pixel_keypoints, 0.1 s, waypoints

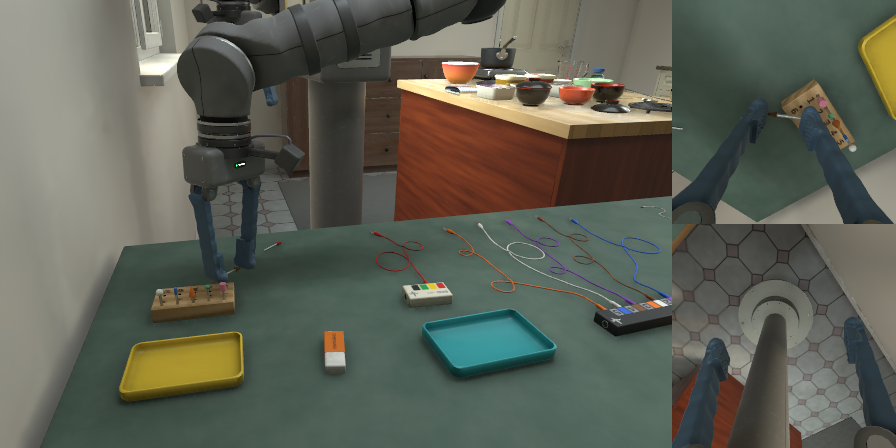R -195 -257 933, -1 92 39, -96 -11 25, 124. L -140 54 614, -4 94 35, -55 27 -79, 36. Camera 336, 1 -92 -39

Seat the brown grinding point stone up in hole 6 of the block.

R400217500 L393443508382580511409560504
